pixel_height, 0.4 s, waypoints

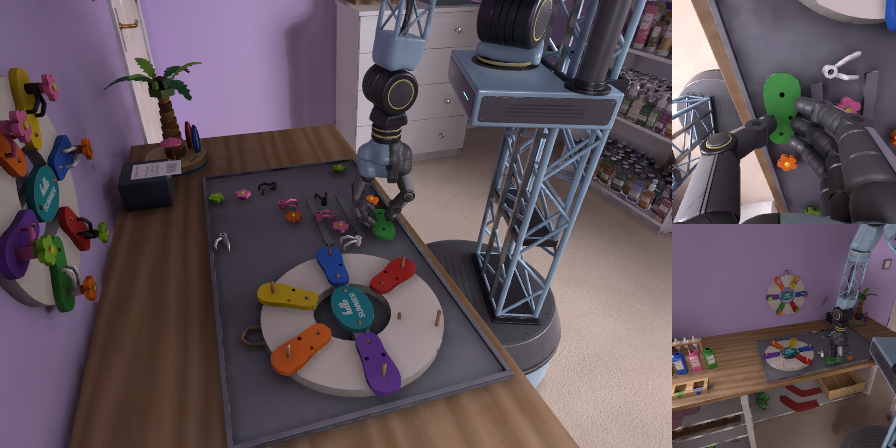R 103 534 821, 0 100 0, -100 0 -3, 17, tips 0 -22 176, 30 22 178, 0 19 178, -30 19 178. Camera 579, 0 57 82, 100 -1 0

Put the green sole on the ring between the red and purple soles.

R385207085500476500485t500518493i500491497m500492497r500491497
